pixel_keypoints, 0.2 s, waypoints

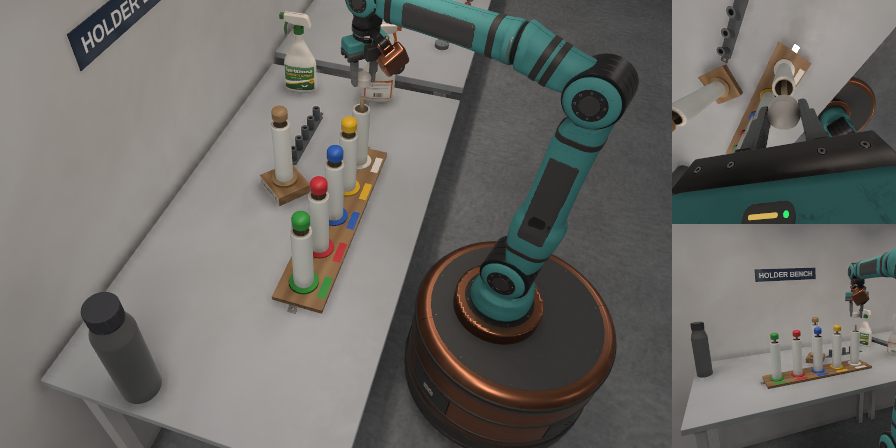R 71 -375 1476, -1 67 74, 91 -31 29, 40. Base. Camera 1145, 1 -67 -74

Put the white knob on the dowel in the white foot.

R528233514517298515534291512 B500500500
